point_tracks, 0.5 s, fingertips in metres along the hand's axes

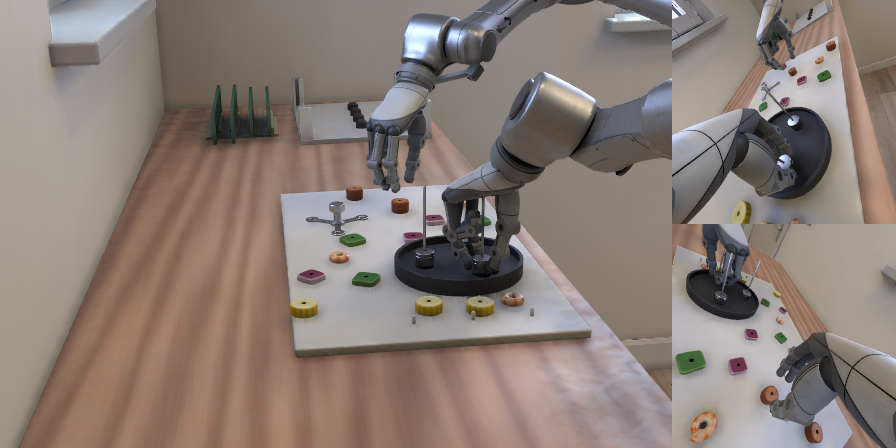R 102 -72 1461, 3 95 32, -65 26 -72, 35, tips 14 25 134, 26 76 135, 7 76 135, -11 43 71. L 188 45 1182, 4 95 31, 64 22 -74, 16, tips 16 -34 134, 25 -66 135, 6 -66 135, -11 -44 62. Base. Camera 473, -3 -95 -32
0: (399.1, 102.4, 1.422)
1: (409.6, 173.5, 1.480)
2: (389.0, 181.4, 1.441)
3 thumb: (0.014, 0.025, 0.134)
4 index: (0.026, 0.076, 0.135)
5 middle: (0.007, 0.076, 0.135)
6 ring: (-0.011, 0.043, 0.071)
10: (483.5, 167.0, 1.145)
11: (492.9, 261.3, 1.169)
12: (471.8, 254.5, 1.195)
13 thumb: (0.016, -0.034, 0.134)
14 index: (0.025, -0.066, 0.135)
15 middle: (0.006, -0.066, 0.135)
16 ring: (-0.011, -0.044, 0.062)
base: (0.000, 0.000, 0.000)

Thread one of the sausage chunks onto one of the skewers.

0: (399.2, 102.4, 1.423)
1: (409.7, 173.4, 1.481)
2: (389.0, 181.3, 1.442)
4 index: (0.026, 0.075, 0.135)
10: (482.9, 167.2, 1.144)
11: (482.0, 260.8, 1.172)
12: (479.8, 255.1, 1.191)
13 thumb: (0.016, -0.053, 0.127)
14 index: (0.024, -0.056, 0.132)
15 middle: (0.006, -0.057, 0.131)
16 ring: (-0.011, -0.047, 0.060)
